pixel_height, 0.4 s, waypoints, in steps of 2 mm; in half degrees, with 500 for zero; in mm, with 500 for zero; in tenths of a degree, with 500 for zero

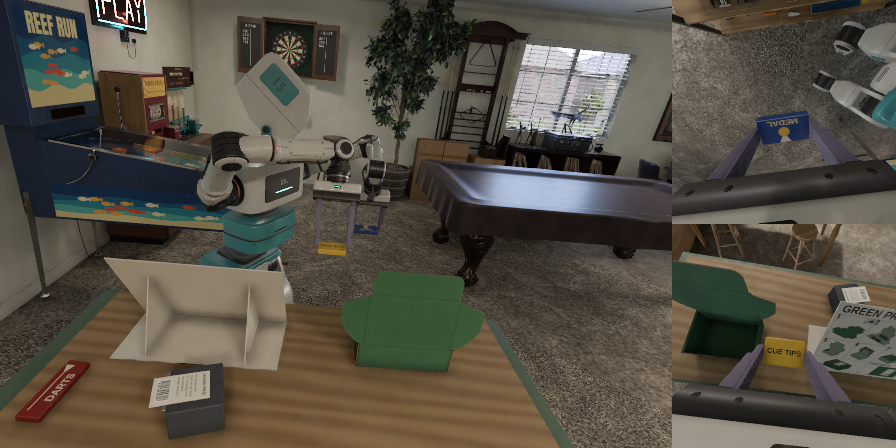R 28 434 912, -1 88 -47, -100 -1 1, 74. L 166 551 1328, 0 96 28, -100 0 0, 89. Base. Camera 1548, 3 38 92, 100 -9 0

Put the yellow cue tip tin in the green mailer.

R363287509499499500490 L365226498500500500490 B500500500
